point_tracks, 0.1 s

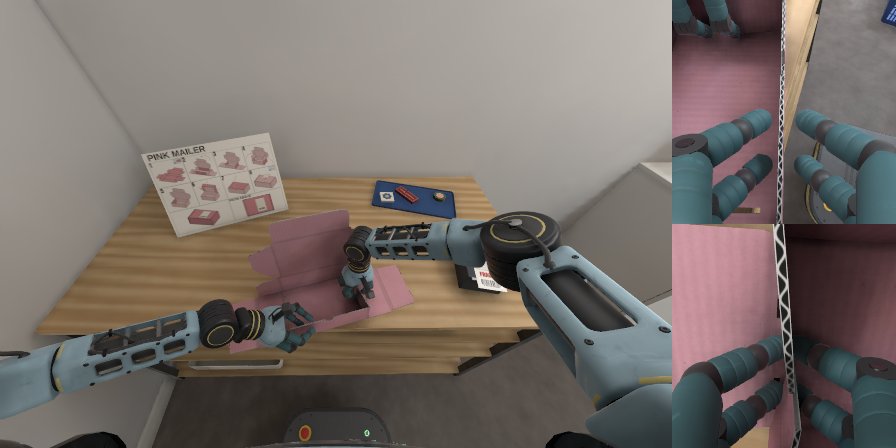R 60 203 723, 0 70 71, -94 24 -23, 0, tips 19 -3 128, 19 9 128, -19 6 127, -19 -7 128. L -80 265 601, 68 33 65, 27 71 -64, 15, tips 19 15 131, 19 -16 131, -19 -16 131, -19 16 131. Base. Head 0 48. Camera 1487, 0 -67 -74
0: (357.1, 266.7, 0.638)
1: (357.7, 288.0, 0.725)
2: (351.6, 289.9, 0.721)
3: (0.019, -0.003, 0.128)
4: (0.019, 0.009, 0.128)
5: (-0.019, 0.006, 0.127)
6: (-0.019, -0.007, 0.128)
10: (262.5, 324.3, 0.523)
11: (305.2, 333.7, 0.590)
12: (302.6, 319.9, 0.613)
13: (0.019, 0.015, 0.131)
14: (0.019, -0.016, 0.131)
15: (-0.019, -0.016, 0.131)
16: (-0.019, 0.016, 0.131)
base: (0.000, 0.000, 0.000)
head: (0.000, 0.837)

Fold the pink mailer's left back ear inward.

0: (356.7, 267.2, 0.645)
1: (357.9, 289.0, 0.731)
2: (351.9, 291.0, 0.726)
3: (0.019, 0.015, 0.115)
4: (0.019, -0.021, 0.107)
5: (-0.019, -0.024, 0.105)
6: (-0.019, 0.024, 0.105)
10: (241.0, 312.1, 0.495)
11: (284.5, 328.5, 0.563)
12: (284.8, 313.5, 0.584)
13: (0.019, 0.015, 0.130)
16: (-0.019, 0.015, 0.130)
base: (0.000, 0.000, -0.001)
